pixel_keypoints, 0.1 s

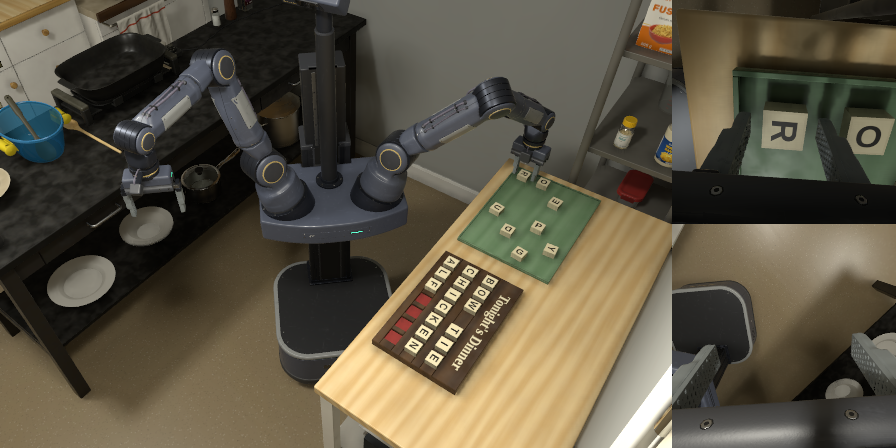R -446 -39 1491, 2 69 72, -99 10 -7, 110. L 622 -167 1962, 2 69 72, 79 43 -44, 54. Base. Camera 1338, -2 -69 -72

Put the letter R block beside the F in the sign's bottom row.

R311422500 L694381500693428503680419497 B500500500
